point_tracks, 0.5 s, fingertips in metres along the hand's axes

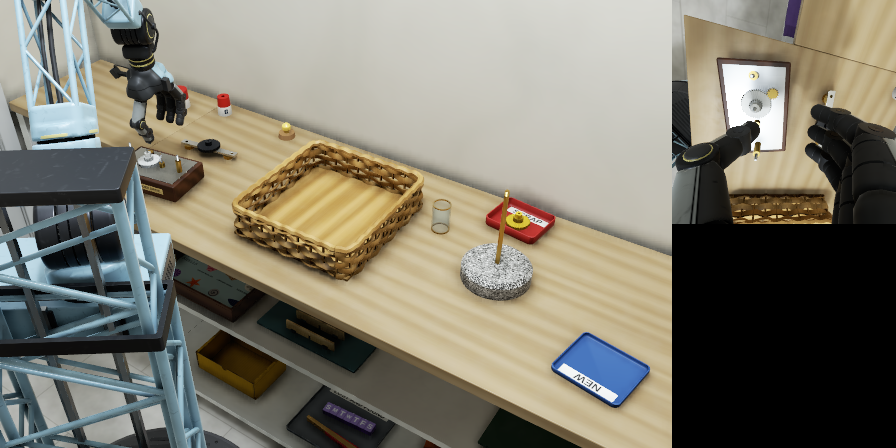R -448 -251 1910, 5 72 69, 44 -64 63, 65, tips 0 -45 176, 30 43 178, 0 43 178, -30 43 178. Base. Camera 1887, -2 -80 -60
0: (147.4, 83.8, 1.827)
1: (148.1, 133.4, 1.884)
2: (167.8, 114.7, 1.937)
3 thumb: (0.000, -0.045, 0.176)
4 index: (0.030, 0.043, 0.178)
5 middle: (0.000, 0.043, 0.178)
6 ring: (-0.030, 0.043, 0.178)
base: (0.000, 0.000, 0.000)

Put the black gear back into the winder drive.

0: (183.4, 74.7, 1.889)
1: (182.7, 123.2, 1.945)
2: (201.3, 104.8, 2.000)
3 thumb: (0.000, -0.046, 0.176)
4 index: (0.030, 0.044, 0.178)
5 middle: (0.000, 0.044, 0.178)
6 ring: (-0.030, 0.044, 0.178)
